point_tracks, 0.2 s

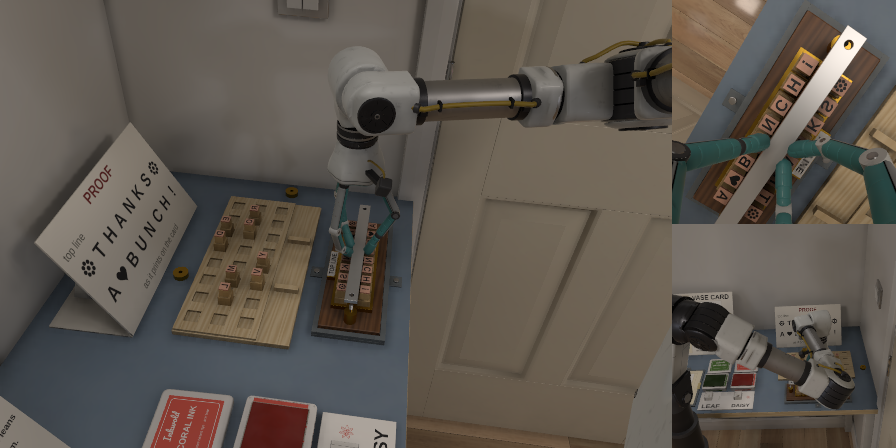R 30 39 933, -1 79 61, -100 -5 6, 15, tips 0 -21 199, 7 6 198, -10 6 198. Base. Camera 691, 5 -77 -64
0: (354.9, 186.5, 0.859)
1: (363.6, 247.4, 0.932)
2: (342.3, 246.2, 0.934)
3: (0.000, -0.021, 0.199)
4: (0.007, 0.006, 0.198)
5: (-0.010, 0.006, 0.198)
base: (0.000, 0.000, 0.000)

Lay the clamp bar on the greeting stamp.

0: (354.8, 187.1, 0.860)
1: (359.0, 247.6, 0.933)
2: (346.7, 247.0, 0.934)
3: (0.000, -0.013, 0.197)
4: (0.006, 0.001, 0.197)
5: (-0.010, 0.002, 0.197)
